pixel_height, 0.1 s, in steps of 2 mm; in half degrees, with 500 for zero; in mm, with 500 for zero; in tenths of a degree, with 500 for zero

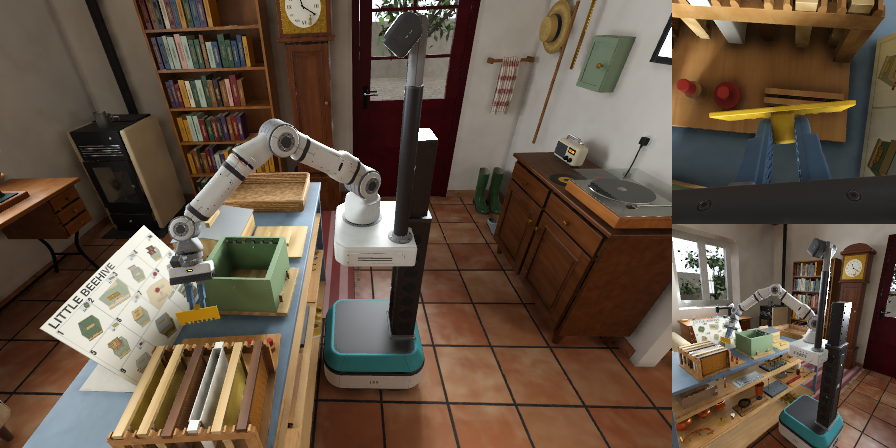R -420 673 620, 10 86 -49, -98 -1 -20, 17. Base. Camera 1647, -2 55 84, 100 4 0

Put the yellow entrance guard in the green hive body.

R206287508501464499483 B500500500
